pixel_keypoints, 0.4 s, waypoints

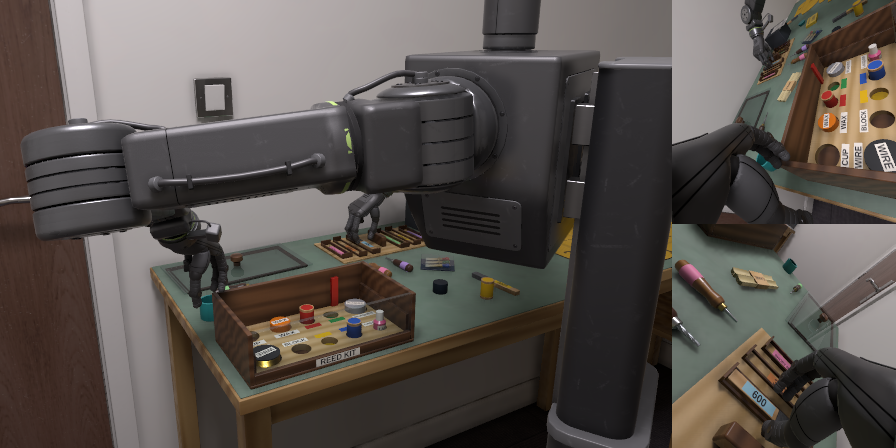R 68 32 1450, -4 93 37, -86 16 -48, 29, tips 13 19 104, 20 60 106, 5 60 106, -9 35 50, -18 34 46. L -203 109 925, -1 96 27, -28 25 -93, 53, tips 13 -6 104, 20 -72 105, 6 -72 105, -8 -33 56, -18 -33 49. Base. Camera 500, 0 -95 -31

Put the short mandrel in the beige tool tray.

R533431461540500462521506459t500500500i500501500m500501500r500499504l500499504 L368492500361613502381590497t500500500i500500500m500499500r500500500l500500499 B500500500
